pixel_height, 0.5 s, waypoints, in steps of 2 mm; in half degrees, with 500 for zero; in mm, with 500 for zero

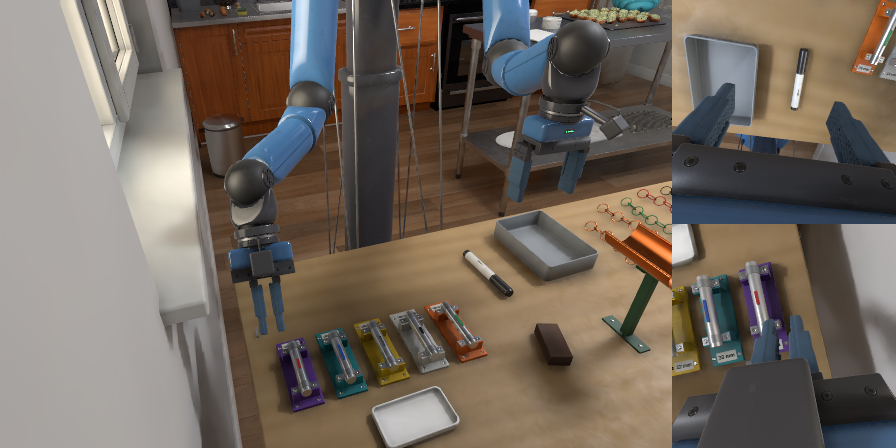R -115 519 493, 14 79 -59, -97 0 -23, 15. L 335 390 665, -3 100 -7, -95 -5 -32, 94. Camera 1442, -2 56 83, 100 3 0

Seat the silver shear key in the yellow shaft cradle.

R253317446499507500500 L541187526
